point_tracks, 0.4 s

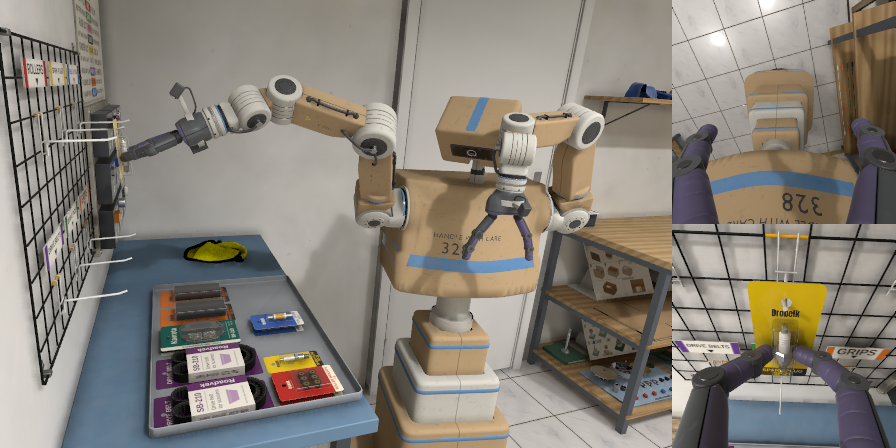R -374 -126 831, -88 41 -22, -35 -28 89, 17, tips 0 -17 146, 0 16 146. L 364 68 1029, -6 96 28, -99 -2 -15, 126, tips 0 75 146, 0 -74 147. Base. Camera 566, 7 -96 -28
0: (191.8, 129.3, 0.858)
1: (128.1, 155.0, 0.815)
2: (129.0, 152.0, 0.848)
3: (0.000, -0.017, 0.146)
4: (0.000, 0.016, 0.146)
10: (506.6, 201.4, 0.996)
11: (466.6, 253.0, 1.019)
12: (527.8, 253.9, 1.040)
13: (0.000, 0.075, 0.146)
14: (0.000, -0.074, 0.147)
base: (0.000, 0.000, 0.000)

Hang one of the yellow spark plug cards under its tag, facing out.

0: (169.9, 135.0, 0.848)
1: (102.6, 156.6, 0.809)
2: (103.7, 154.9, 0.828)
3: (0.000, -0.006, 0.141)
4: (0.000, 0.000, 0.139)
10: (506.3, 201.4, 0.995)
11: (466.4, 253.0, 1.018)
12: (527.6, 253.9, 1.040)
